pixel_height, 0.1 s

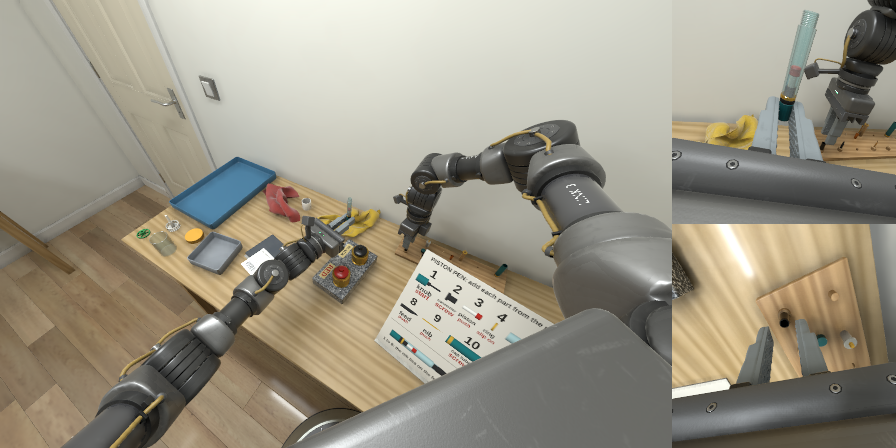R 244 683 533, 0 100 0, 68 0 74, 25. L 36 555 517, 70 0 71, 71 0 -70, 12. Base. Head -20 48. Camera 749, 0 74 67, 100 0 0

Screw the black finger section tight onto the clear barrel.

R407243052500500500500 L347219194500500500488 B500500500
